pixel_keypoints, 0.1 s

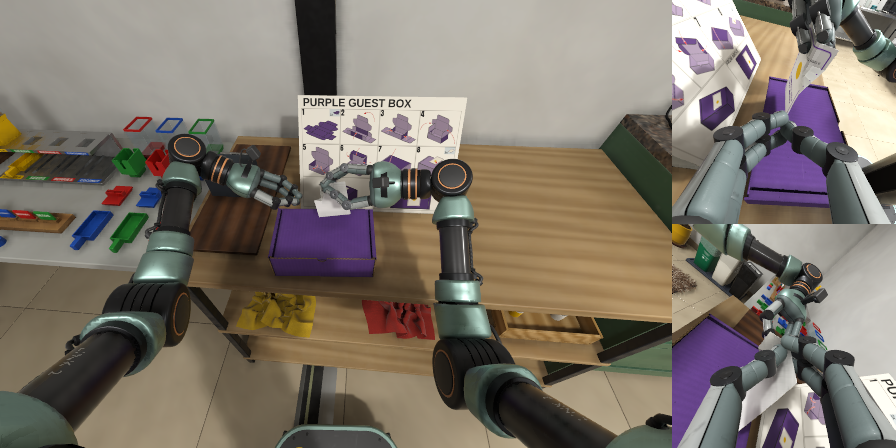R -13 -78 597, -96 -1 29, -3 -99 -12, 0, tips 0 -5 145, 12 5 147, -12 3 146. L -97 -58 660, 89 35 29, -2 67 -74, 0, tips 0 5 144, 12 -4 146, -12 -3 146. Base. Head 1 50. Camera 1411, -2 -64 -77

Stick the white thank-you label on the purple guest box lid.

R549440500492450500491436500t500505498i500494497m500494498 L406431500457466496458455504t500500500i500500500m500501500 B500500500
